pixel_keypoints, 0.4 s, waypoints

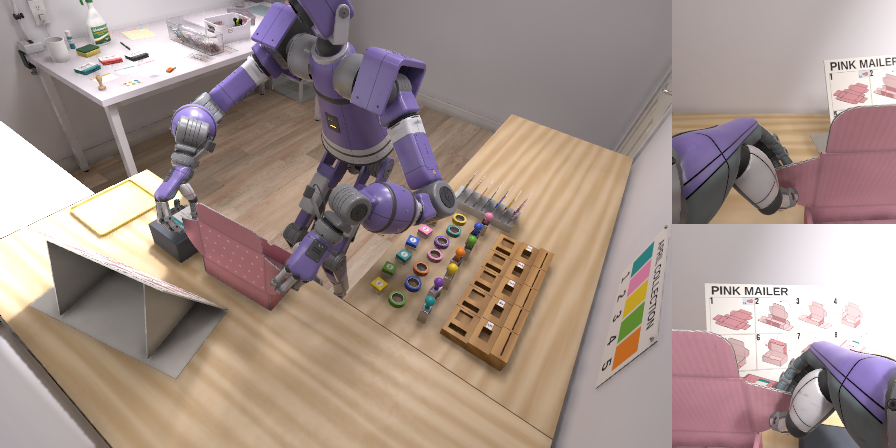R -364 -1 940, 26 90 35, -72 42 -55, 26, tips 15 26 124, 23 67 126, 6 67 125, -10 41 66. L -121 115 851, -56 50 66, 27 -64 72, 26, tips 15 -27 124, 23 -67 125, 7 -67 125, -10 -40 66. Base. Camera 838, 9 -72 -69

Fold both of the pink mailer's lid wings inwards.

R330429500356494495345502505t500509500i500490500m500493500r500500499 L472540500447568495442585505t500495500i500507500m500508500r500500500 B500500500
